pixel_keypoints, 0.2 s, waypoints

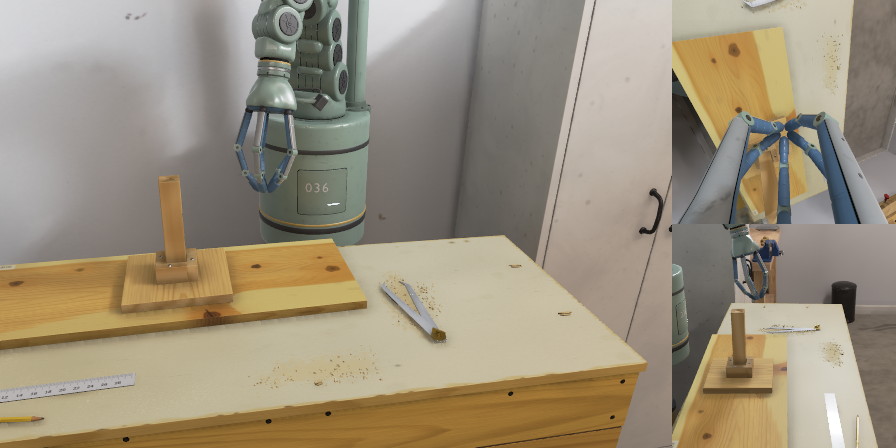R -131 -71 1068, -9 99 12, -77 1 -64, 10, tips 0 -10 192, 11 -4 191, 6 9 192, -7 10 191, -11 -4 191. Camera 600, 3 -91 -40

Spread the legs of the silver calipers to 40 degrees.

R460367509459463505451464510t500503498i496501499m497496498r502497498l505502498
